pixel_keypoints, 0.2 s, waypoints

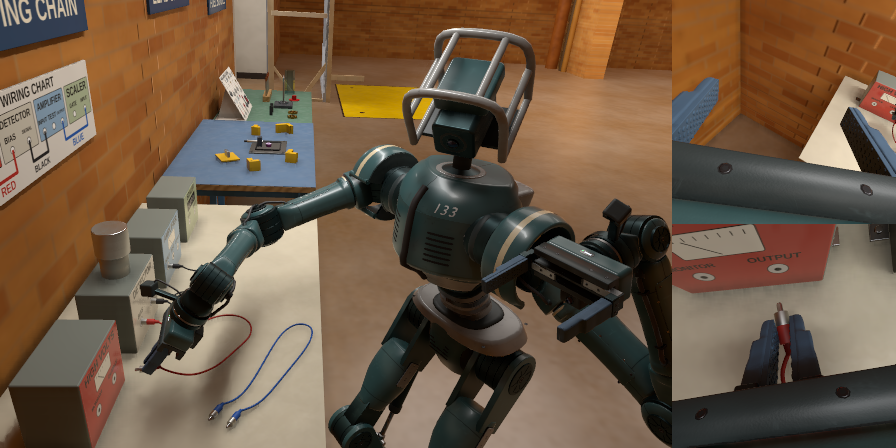R -350 264 984, -61 75 24, -18 -43 88, 12. L 233 99 639, -85 39 -34, -48 -35 80, 110. Base. Camera 755, 5 -90 -43

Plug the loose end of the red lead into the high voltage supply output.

R335662492301729506304717497 L754559500650584500732660500 B500500500
